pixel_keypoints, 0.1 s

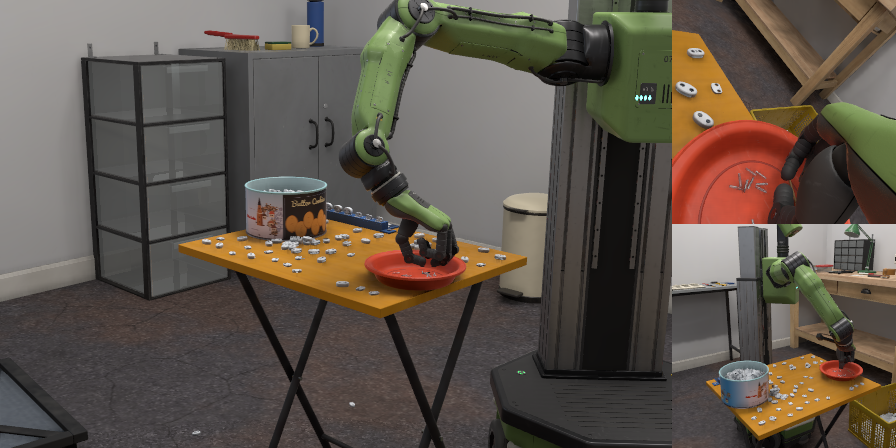R 154 76 1457, 2 98 21, 97 3 -24, 0, tips 18 36 107, 19 57 108, 7 44 74, -10 40 66. Base. Camera 444, 1 -97 -24

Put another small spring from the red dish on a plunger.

R590482503583585503595587503t500500500i500500500m500500500r500500500 B500500500
